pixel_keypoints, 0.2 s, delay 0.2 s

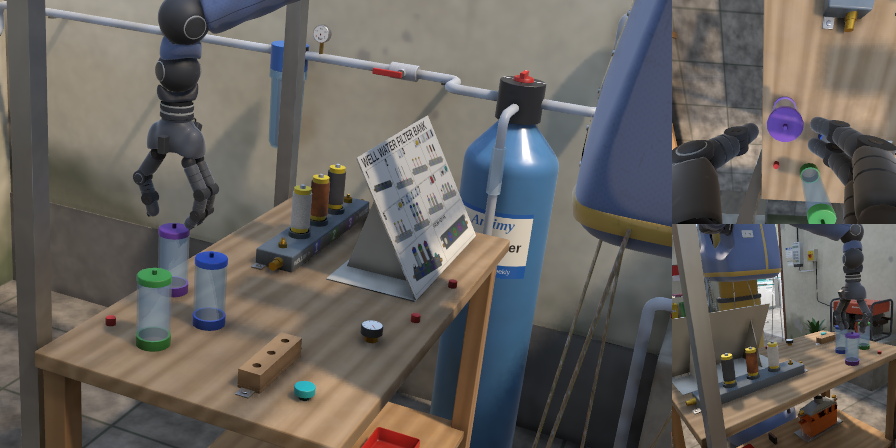R -300 -24 1818, -9 93 34, 91 21 -35, 66, tips 0 -45 176, 15 44 178, -15 44 178. Base. Camera 798, 8 -93 -35

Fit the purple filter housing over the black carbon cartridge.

R339412507321497505354510508t500509500i500493500m500493500 B500500500
